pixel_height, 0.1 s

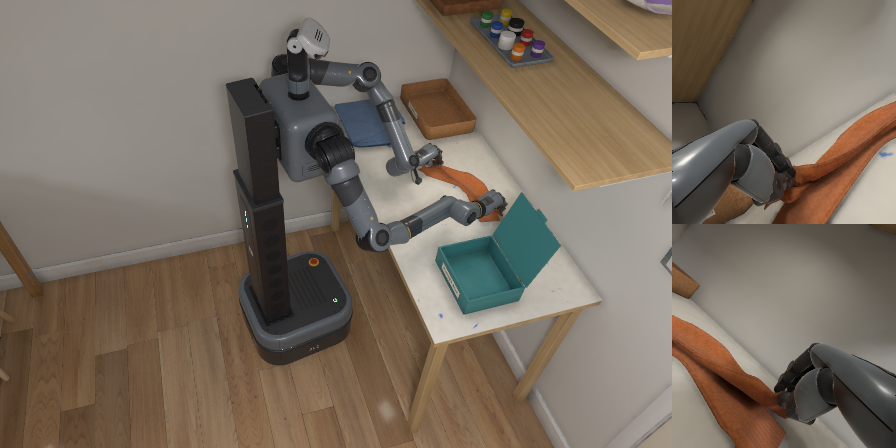R 616 1436 1394, 47 82 33, 67 -58 47, 0, tips 15 46 120, 24 57 125, 6 54 124, -13 50 121. L 444 1437 1643, 57 72 40, -58 69 -43, 0, tips 15 -38 122, 23 -45 123, 6 -50 126, -13 -47 121. Base. Camera 1482, 2 74 67, 100 -2 0

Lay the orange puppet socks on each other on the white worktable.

R490210034500500499500t507529483i498477489m500488494r500501500 L434163034501500500500t507465481i498520488m500515492r500499500 B500500500
